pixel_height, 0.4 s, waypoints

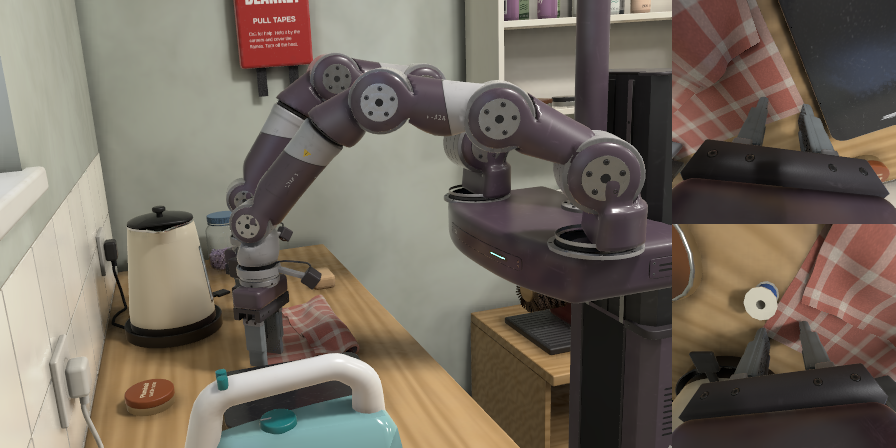R -185 459 1181, 1 100 0, 82 -1 -57, 41. L -145 458 983, -1 100 0, -41 0 -91, 42. Base. Camera 478, -2 25 97, 100 7 0

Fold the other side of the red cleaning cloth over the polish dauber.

R257312010500500501500 L266355012501501501500 B500500500
